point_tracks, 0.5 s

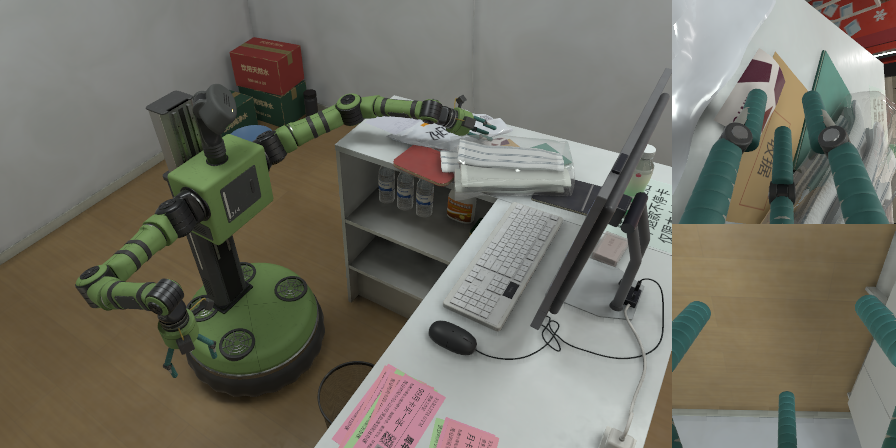R -356 331 1298, 8 75 66, 100 -5 -6, 102. L 509 -304 1752, 91 24 34, 40 -72 -56, 31. Camera 1858, -7 -75 -66
0: (177.5, 326.8, 1.219)
1: (166.6, 357.6, 1.302)
2: (215.0, 356.1, 1.294)
10: (458.0, 120.9, 1.710)
11: (492.1, 125.7, 1.737)
12: (483.5, 138.1, 1.766)

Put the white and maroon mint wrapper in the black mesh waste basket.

0: (177.5, 326.7, 1.219)
1: (166.6, 357.6, 1.302)
2: (215.0, 356.0, 1.294)
10: (458.4, 128.7, 1.730)
11: (491.7, 134.0, 1.758)
12: (484.2, 144.8, 1.783)
